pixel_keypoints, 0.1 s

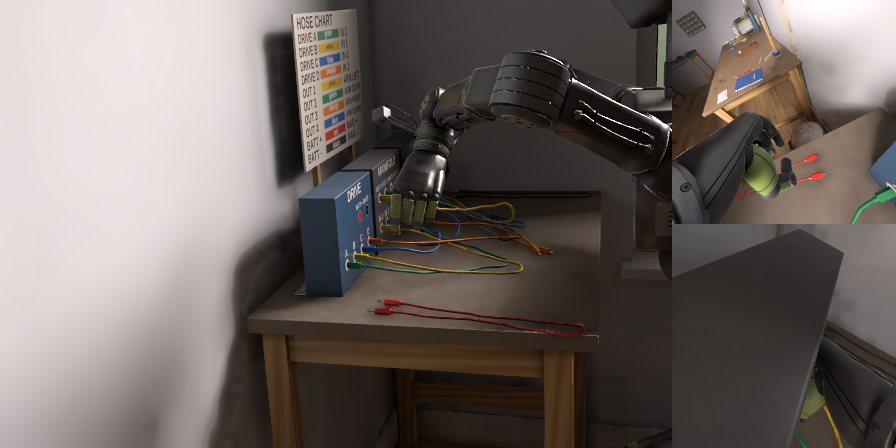R 202 -63 1987, -21 95 21, 24 -16 96, 0, tips 16 36 106, 19 57 109, 7 45 63, -10 43 56, -22 42 51. L 105 15 1341, -15 93 33, 31 -27 91, 9, tips 18 -30 106, 18 -65 108, 7 -43 74, -10 -40 66, -22 -39 59. Base. Camera 504, -7 -96 -26

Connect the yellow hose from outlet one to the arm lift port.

R590388500578460502578459498t504515491i503486490m500500500r500500500l500500500 L574409500564508502559517499t499500500i500500499m500500500r500500500l500500500 B500500500
